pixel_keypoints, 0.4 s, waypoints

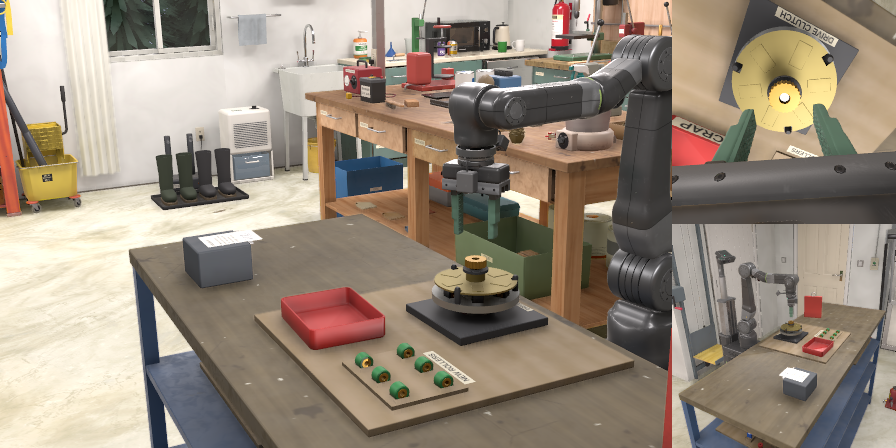R 251 10 1545, 4 96 27, 82 12 -55, 56. Base. Camera 1705, -3 -96 -27

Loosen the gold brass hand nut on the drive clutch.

R639416502622507505655518498 B500500500
